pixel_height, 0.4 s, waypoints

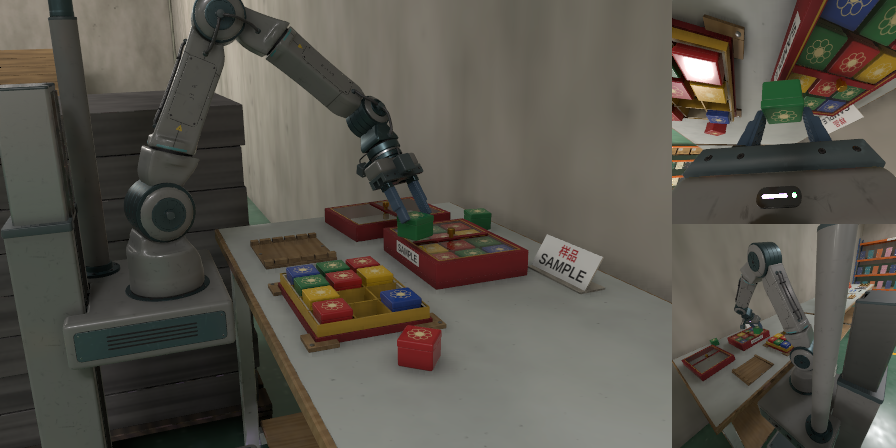R 147 328 1220, 39 82 -43, 75 -1 66, 53. Base. Camera 453, -1 27 96, 100 3 0

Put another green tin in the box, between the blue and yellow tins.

R388243112500543500494 B500500500
